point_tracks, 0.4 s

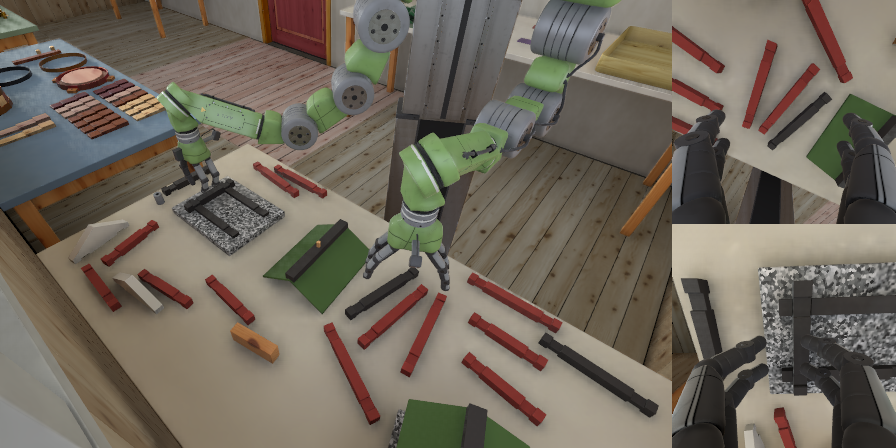R -393 -124 1110, 0 71 70, 76 46 -46, 38, tips 18 -27 146, 18 27 147, -18 27 147, -18 -27 147. L 138 93 733, 0 71 70, -98 -13 13, 126, tips 18 74 147, 18 -74 147, -18 -74 147, -18 74 147. Base. Camera 756, 0 -72 -70
0: (191.1, 146.3, 1.026)
1: (196.3, 177.1, 1.123)
2: (207.9, 185.0, 1.097)
3: (0.018, -0.027, 0.146)
4: (0.018, 0.027, 0.147)
5: (-0.018, 0.027, 0.147)
6: (-0.018, -0.027, 0.147)
10: (414.8, 227.3, 0.649)
11: (368.3, 265.2, 0.743)
12: (443.7, 276.4, 0.723)
13: (0.018, 0.074, 0.147)
14: (0.018, -0.074, 0.147)
15: (-0.018, -0.074, 0.147)
16: (-0.018, 0.074, 0.147)
base: (0.000, 0.000, 0.000)

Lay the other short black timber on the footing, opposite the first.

0: (172.4, 134.0, 1.084)
1: (178.9, 164.2, 1.182)
2: (189.3, 171.7, 1.154)
10: (414.0, 227.0, 0.649)
11: (367.7, 265.0, 0.743)
12: (443.1, 276.1, 0.723)
